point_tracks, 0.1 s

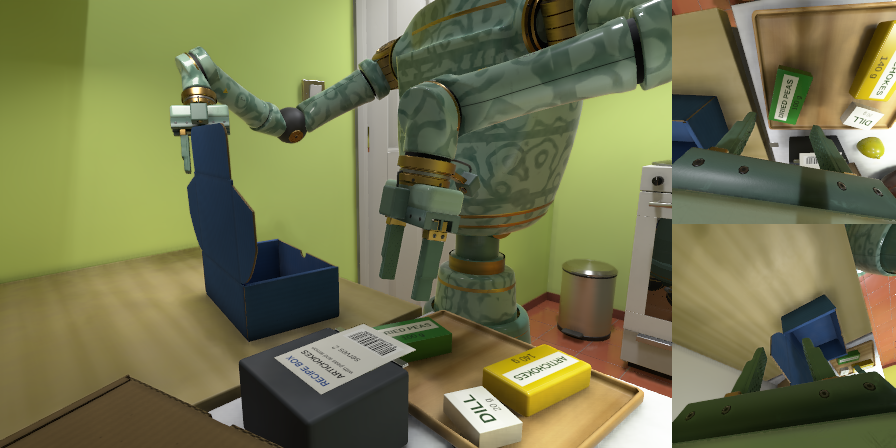R -262 -115 829, 12 98 -17, 97 -8 24, 50. L 85 70 526, -17 98 12, 34 18 -92, 75. Base. Camera 279, -3 -98 -20
0: (199.1, 108.8, 0.849)
1: (184.5, 165.9, 0.821)
2: (221.4, 164.3, 0.838)
10: (421.3, 184.4, 0.512)
11: (422.9, 290.7, 0.483)
12: (385.6, 268.1, 0.570)
base: (0.000, 0.000, 0.000)

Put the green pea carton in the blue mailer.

0: (183.5, 101.4, 0.830)
1: (171.9, 159.7, 0.799)
2: (209.9, 158.0, 0.827)
10: (421.3, 184.6, 0.512)
11: (422.8, 290.9, 0.483)
12: (385.5, 268.2, 0.570)
base: (0.000, 0.000, 0.001)
